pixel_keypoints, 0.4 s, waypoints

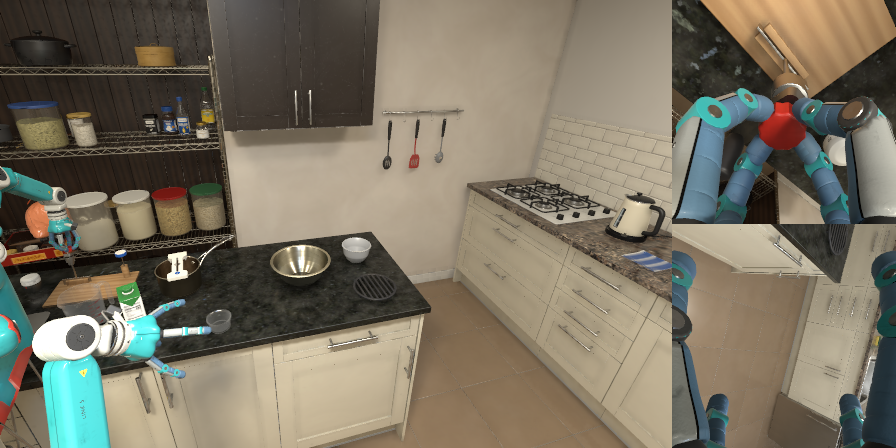R -328 239 730, 45 27 85, 88 -31 -36, 126, tips 0 -73 123, 72 0 123, 0 72 123, -72 0 123. L -1070 94 1383, -1 93 37, 37 34 -86, 22, tips 0 17 123, 18 0 122, 0 -19 122, -17 0 122. Base. Camera 886, 1 -90 -44

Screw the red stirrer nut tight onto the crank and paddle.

R290668501 L224492501232535505234532496t500485492i479498489m501522488r520498490 B500500500
